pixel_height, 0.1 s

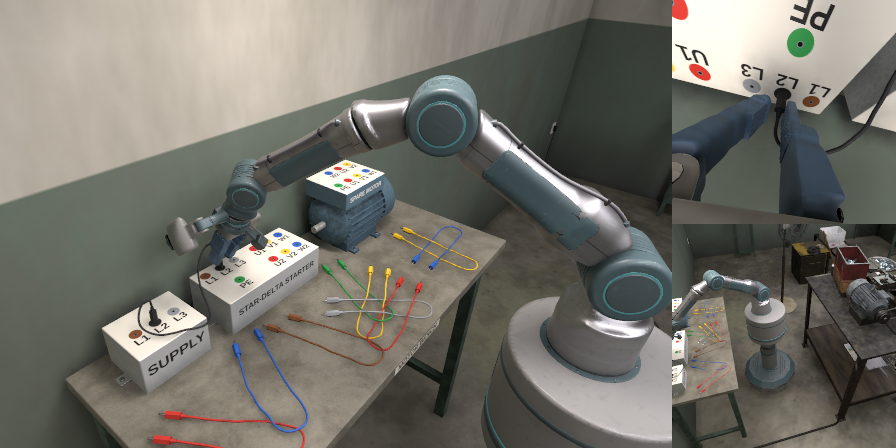R -246 607 846, -39 88 27, -62 -3 -78, 18. Base. Camera 731, 2 52 86, 100 -4 0

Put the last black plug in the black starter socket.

R217246156500500500500 B500500500
